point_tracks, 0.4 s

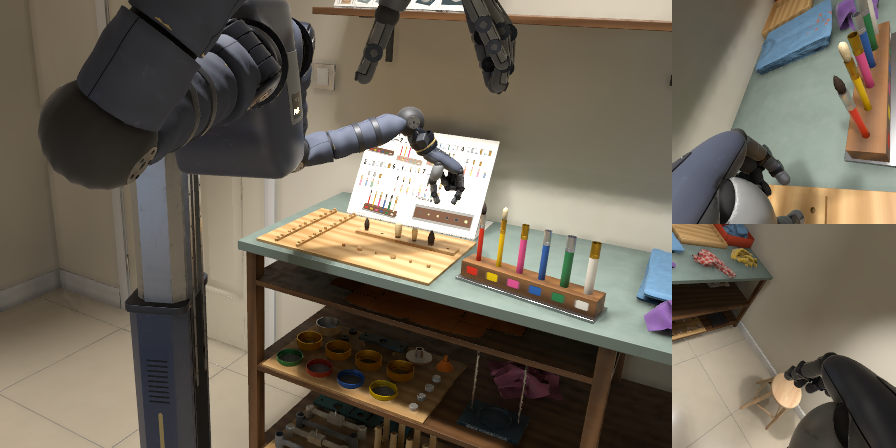R 85 -137 586, -3 94 33, 100 6 -7, 96, tips 15 -12 123, 21 106 124, 4 106 125, -13 107 122, -28 104 102. L 282 -64 1649, -4 95 32, -100 -3 -4, 15, tips 15 -26 124, 16 -68 125, 6 -43 74, -10 -40 66, -21 -39 59. Base. Camera 643, 3 -94 -33
0: (440.0, -71.0, 0.546)
1: (364.9, 69.9, 0.590)
2: (492.6, 75.7, 0.582)
3: (0.015, -0.012, 0.123)
4: (0.021, 0.106, 0.124)
5: (0.004, 0.106, 0.125)
6: (-0.013, 0.107, 0.122)
7: (-0.028, 0.104, 0.102)
10: (448.9, 152.5, 1.610)
11: (437.8, 198.1, 1.648)
12: (451.3, 198.5, 1.649)
13: (0.015, -0.026, 0.124)
14: (0.016, -0.068, 0.125)
15: (0.006, -0.043, 0.074)
16: (-0.010, -0.040, 0.066)
17: (-0.021, -0.039, 0.059)
base: (0.000, 0.000, 0.000)

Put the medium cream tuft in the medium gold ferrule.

0: (440.0, -70.7, 0.546)
1: (365.0, 70.3, 0.590)
2: (492.7, 76.0, 0.582)
10: (425.2, 164.6, 1.690)
11: (415.2, 207.9, 1.727)
12: (428.1, 207.8, 1.732)
13: (0.015, -0.025, 0.124)
14: (0.015, -0.069, 0.125)
17: (-0.021, -0.039, 0.060)
